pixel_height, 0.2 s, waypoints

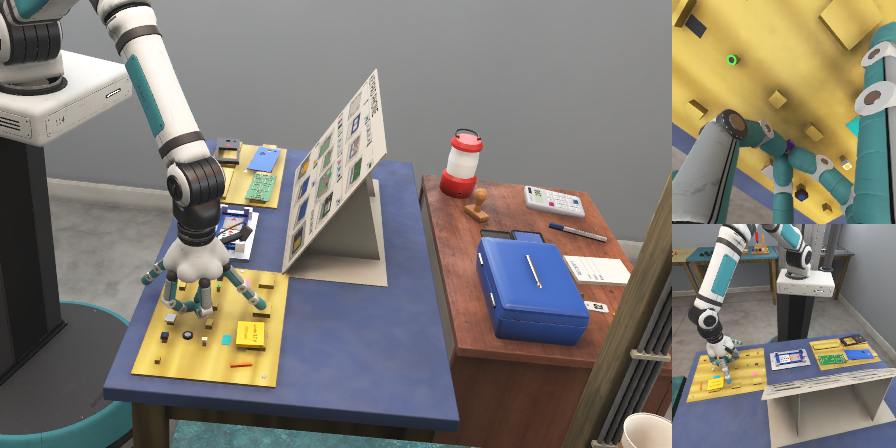R -151 761 961, 1 100 5, -19 6 -98, 6, tips 0 -10 133, 104 -34 137, 7 9 133, -7 8 133, -104 -34 137. Base. Camera 786, 6 51 86, 99 -12 0

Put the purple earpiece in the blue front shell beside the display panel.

R202285036500498500494t500502499i504499496m499498498r502499498l499500499 B500500500
